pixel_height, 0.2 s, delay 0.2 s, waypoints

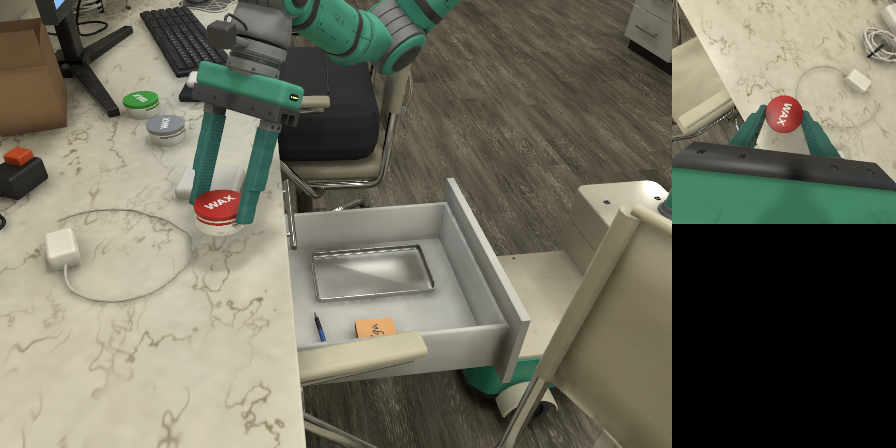R -143 405 550, -26 86 -43, -86 0 51, 64. Camera 837, 0 62 78, 100 0 0

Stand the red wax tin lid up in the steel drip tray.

R202135469488538511490
